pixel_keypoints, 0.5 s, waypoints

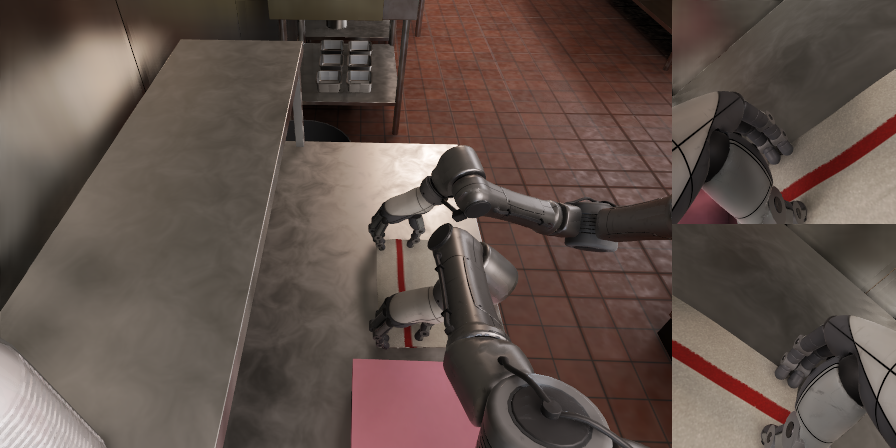R 137 43 1044, -1 70 71, -100 -4 3, 48, tips 13 19 134, 25 83 135, 6 83 135, -11 82 131. L 127 208 879, -1 71 71, 100 4 -3, 48, tips 13 -18 134, 25 -83 135, 6 -82 135, -11 -83 131. Camera 787, 0 -71 -71

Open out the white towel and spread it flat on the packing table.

R564472504567530504551529503t502517500i500485500m500484500r500486500 L572608504576663504554662503t501493499i500512500m500511500r500514500
